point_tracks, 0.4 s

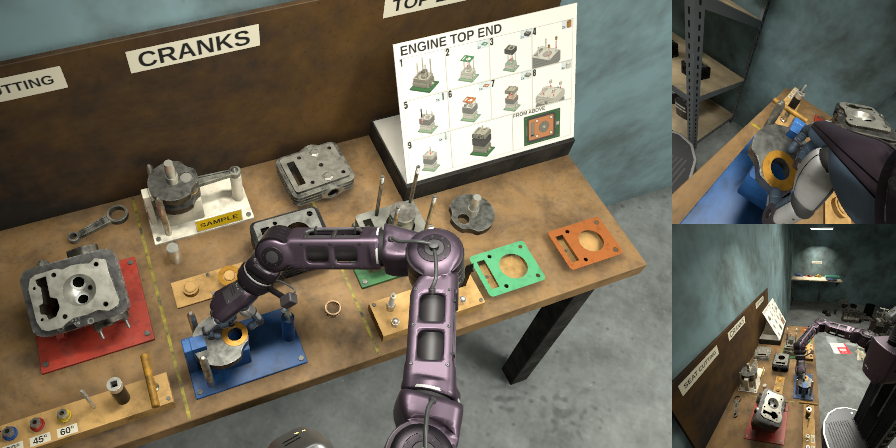R -182 198 1211, 1 71 71, -94 25 -25, 31, tips 13 9 91, 13 69 92, 5 37 61, -8 34 53, -18 33 48. Base. Camera 1210, 4 -56 -83
0: (225.7, 290.4, 1.126)
1: (247.7, 328.8, 1.217)
2: (219.9, 337.2, 1.205)
3: (0.013, 0.009, 0.091)
4: (0.013, 0.069, 0.092)
5: (0.005, 0.037, 0.061)
6: (-0.008, 0.034, 0.053)
7: (-0.018, 0.033, 0.048)
base: (0.000, 0.000, 0.000)

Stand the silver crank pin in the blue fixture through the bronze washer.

0: (225.4, 288.4, 1.121)
1: (247.5, 327.1, 1.212)
2: (219.5, 335.6, 1.199)
4: (0.012, 0.070, 0.092)
5: (0.005, 0.037, 0.063)
6: (-0.008, 0.034, 0.055)
7: (-0.018, 0.033, 0.050)
